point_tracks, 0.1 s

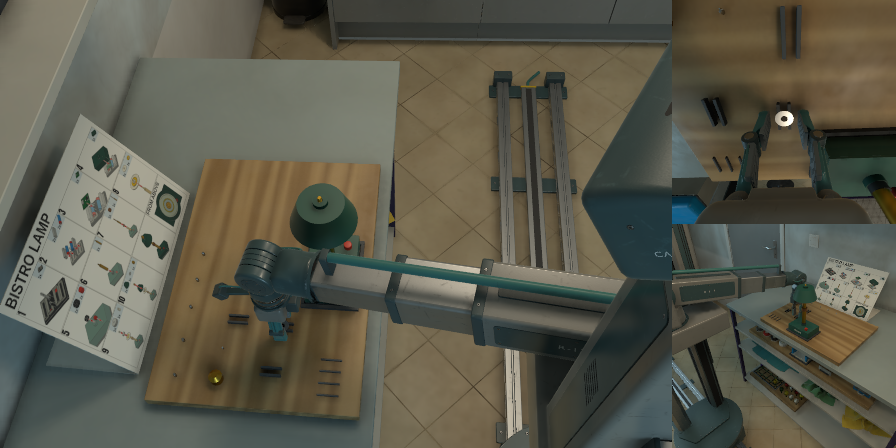R -103 189 1279, 8 52 85, 10 -85 51, 36. Base. Camera 1218, -8 -53 -85
0: (270.6, 295.4, 1.177)
1: (278.7, 336.3, 1.264)
2: (282.9, 309.2, 1.293)
base: (0.000, 0.000, 0.000)

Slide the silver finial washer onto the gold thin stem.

0: (270.7, 295.6, 1.177)
1: (279.7, 330.8, 1.271)
2: (282.2, 314.9, 1.288)
